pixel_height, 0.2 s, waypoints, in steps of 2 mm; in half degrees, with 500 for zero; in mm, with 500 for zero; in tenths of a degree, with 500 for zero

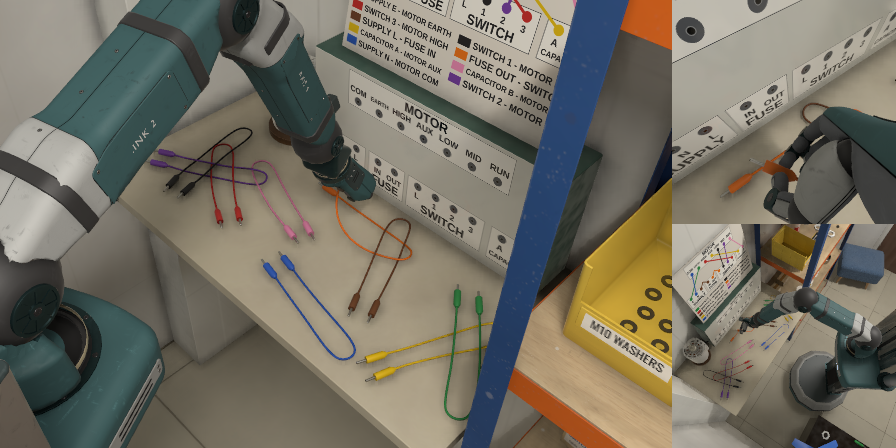R 15 846 973, -32 72 62, 85 51 -15, 0, tips 18 35 106, 19 55 108, 6 45 63. Base. Camera 1717, 1 70 72, 100 -1 0

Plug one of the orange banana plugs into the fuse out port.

R349187437500533518499t502517490i503484490m500500500 B500500500
